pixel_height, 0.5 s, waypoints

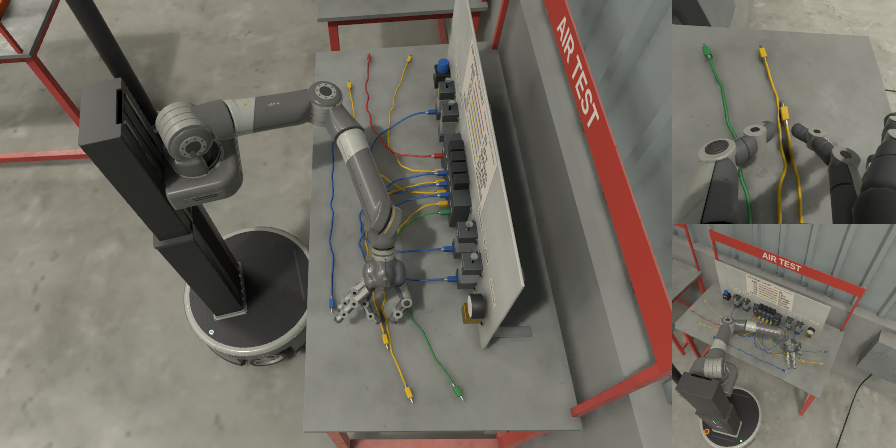R 25 1305 450, -1 76 -66, -100 0 1, 20, tips 0 -23 176, 30 125 157, 0 20 178, -30 125 157. Base. Camera 1368, -7 87 49, 100 8 0

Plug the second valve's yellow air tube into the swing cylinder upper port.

R385330033500519500501t500500500m500500500r500499501 B500500500
